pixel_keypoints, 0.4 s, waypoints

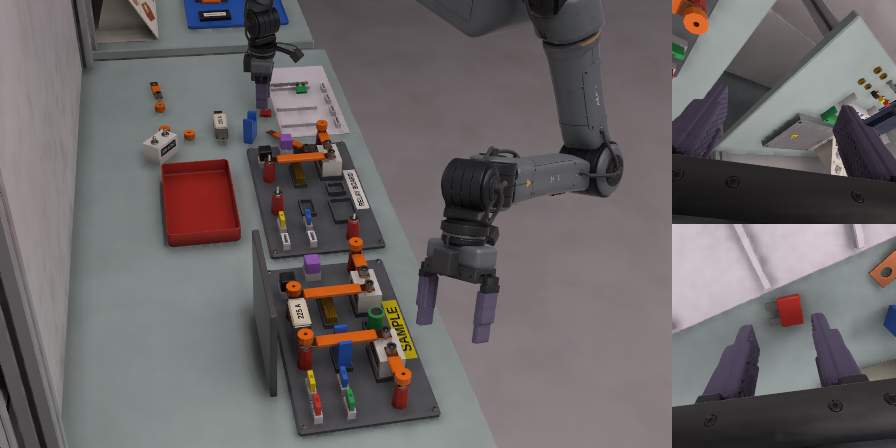R -184 -317 2105, -4 79 62, -2 61 -79, 48. L 170 148 1223, -11 99 12, 68 16 -71, 94. Base. Camera 1098, 5 -79 -61

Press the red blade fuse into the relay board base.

R429260506430314505428333505 L625529500 B500500500
